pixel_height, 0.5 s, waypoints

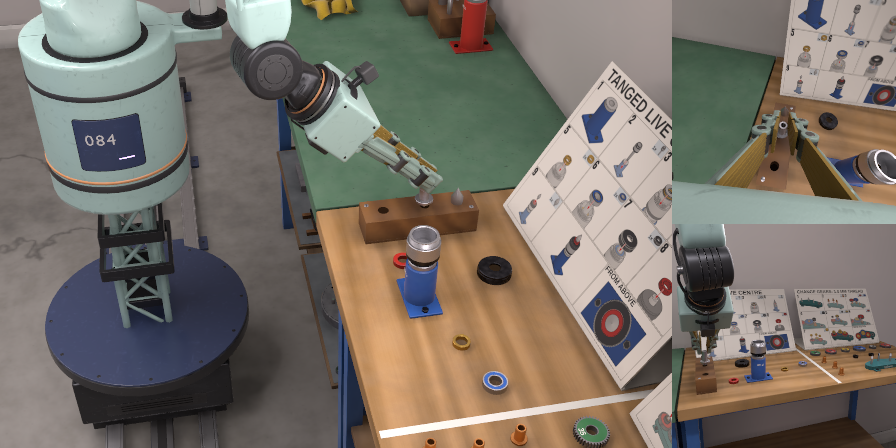R 142 828 1138, 70 69 17, 24 0 -97, 15. Camera 940, 0 63 77, 100 0 0

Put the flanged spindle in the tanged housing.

R424180183500519501493
